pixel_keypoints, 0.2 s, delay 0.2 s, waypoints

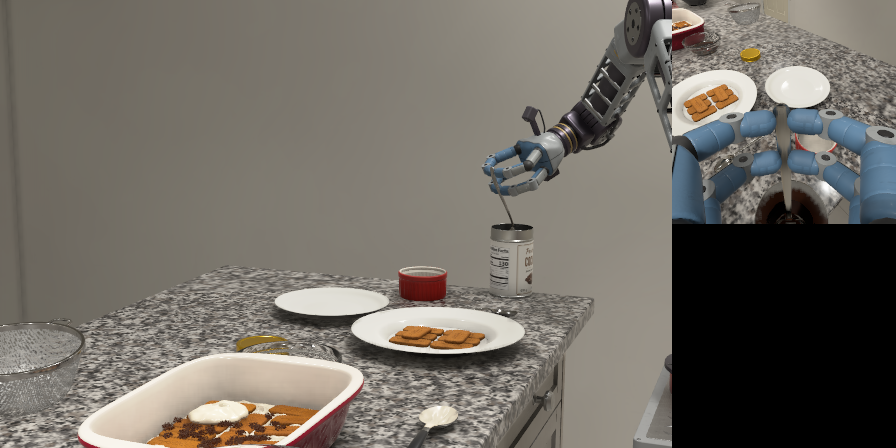R 285 -73 1991, -80 50 -33, -46 -16 88, 7, tips 18 -13 130, 18 11 131, -18 10 131, -18 -10 131. Camera 1403, 0 -98 -17

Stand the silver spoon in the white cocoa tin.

R707423505661472506655469503t500502499i500497499m500496498r500505497
